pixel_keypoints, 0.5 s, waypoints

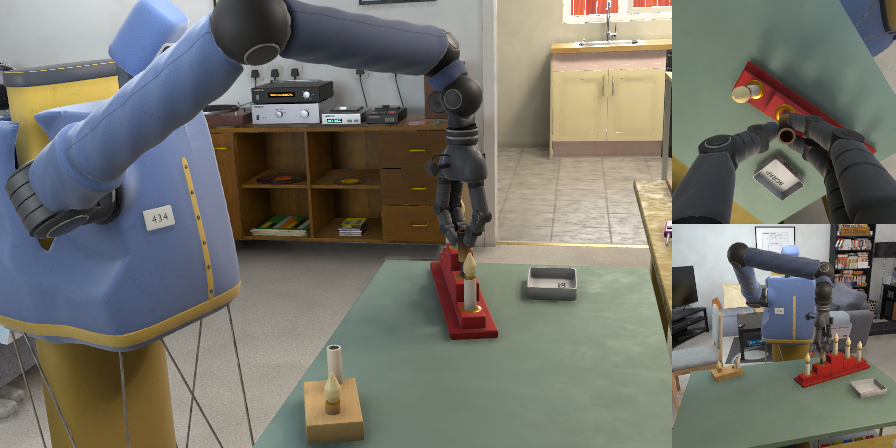R 246 20 1614, 6 96 26, -49 -20 85, 8, tips 0 -17 176, 15 13 178, -15 14 177. Camera 615, -6 -96 -26

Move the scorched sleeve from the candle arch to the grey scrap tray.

R626413499632505503622504494t500516493i500486493m500488495
